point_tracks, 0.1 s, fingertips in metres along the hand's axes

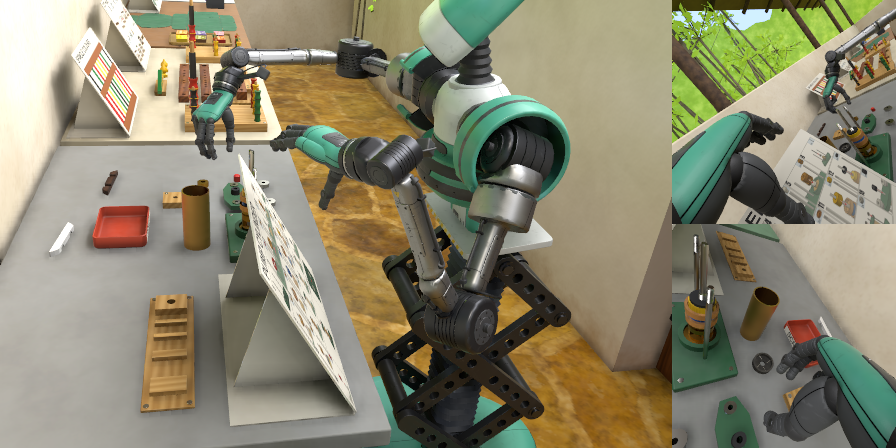R -274 -175 1530, 6 92 38, -55 35 -76, 47, tips 15 15 125, 23 77 125, 6 77 125, -10 41 66, -22 40 60. L -48 -84 1064, -45 48 75, 49 84 -23, 96, tips 15 12 123, 21 -106 124, 4 -106 125, -13 -107 122, -28 -104 102. Base. Camera 1536, 7 -89 -46
0: (212.3, 98.6, 1.485)
1: (228.7, 145.5, 1.556)
2: (209.3, 152.9, 1.505)
3 thumb: (0.015, 0.015, 0.125)
4 index: (0.023, 0.077, 0.125)
5 middle: (0.006, 0.077, 0.125)
6 ring: (-0.010, 0.041, 0.066)
7 little: (-0.022, 0.040, 0.060)
10: (339.4, 129.4, 0.973)
11: (323.0, 201.3, 1.050)
12: (289.1, 143.4, 1.077)
13 thumb: (0.015, 0.012, 0.123)
14 index: (0.021, -0.106, 0.124)
15 middle: (0.004, -0.106, 0.125)
16 ring: (-0.013, -0.107, 0.122)
17 little: (-0.028, -0.104, 0.102)
base: (0.000, 0.000, 0.000)

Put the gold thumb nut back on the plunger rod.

0: (207.8, 105.2, 1.530)
1: (220.3, 150.5, 1.601)
2: (205.0, 156.8, 1.558)
3 thumb: (0.015, 0.026, 0.123)
4 index: (0.023, 0.071, 0.124)
5 middle: (0.006, 0.071, 0.124)
6 ring: (-0.010, 0.041, 0.065)
7 little: (-0.021, 0.040, 0.059)
